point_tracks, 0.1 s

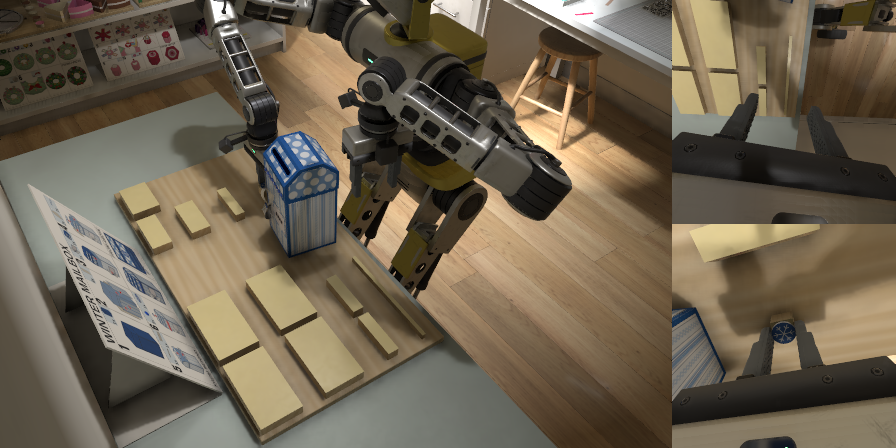R -164 -95 1489, -1 72 70, -54 -59 60, 27. L 68 -71 1122, -1 72 69, 92 -26 29, 60. Base. Camera 1018, 2 -72 -70
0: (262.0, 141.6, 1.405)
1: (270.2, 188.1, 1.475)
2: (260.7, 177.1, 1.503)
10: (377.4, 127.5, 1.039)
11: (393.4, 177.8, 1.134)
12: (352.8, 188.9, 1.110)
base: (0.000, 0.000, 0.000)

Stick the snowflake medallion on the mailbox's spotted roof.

0: (261.8, 140.5, 1.403)
1: (269.7, 186.6, 1.474)
2: (261.1, 176.7, 1.500)
10: (377.4, 127.6, 1.039)
11: (393.4, 177.9, 1.134)
12: (352.9, 188.9, 1.110)
